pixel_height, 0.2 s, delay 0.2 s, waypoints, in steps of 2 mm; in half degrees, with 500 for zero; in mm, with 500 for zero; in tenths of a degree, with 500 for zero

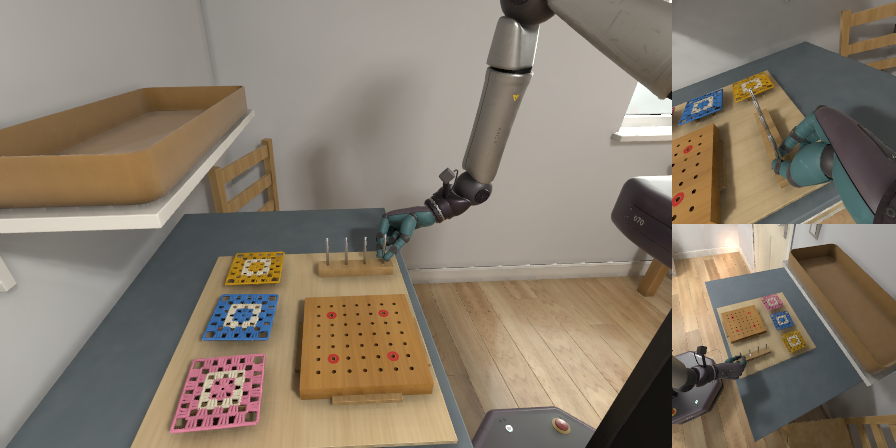R 97 411 606, -46 65 -60, -80 0 60, 0, tips 15 38 124, 17 53 126, 7 44 65, -10 41 58, -21 40 53. Base. Camera 1263, -1 49 87, 100 1 0

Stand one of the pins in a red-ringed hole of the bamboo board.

R384232451500499499500t502509497i501491497m500501497r499501499l500501499 B500500500
